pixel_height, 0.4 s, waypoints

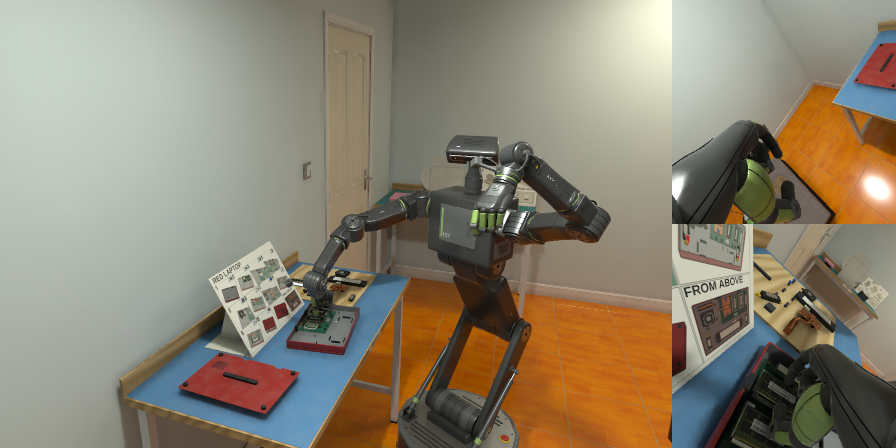R -70 854 1648, 1 100 8, 23 -8 97, 15, tips 17 26 107, 17 66 108, 6 45 63, -10 43 56, -22 42 51. L 377 373 1132, 1 100 0, 72 -1 70, 18, tips 17 -23 106, 17 -70 108, 6 -43 74, -10 -40 66, -22 -39 60. Base. Camera 877, 0 29 96, 100 0 0

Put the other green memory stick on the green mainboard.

R318312022500500500485t500504498i501494498m500499501r500500500l501499500 L483235504500500500501t500500501i500501500m500500500r500500500l500500500 B500500500
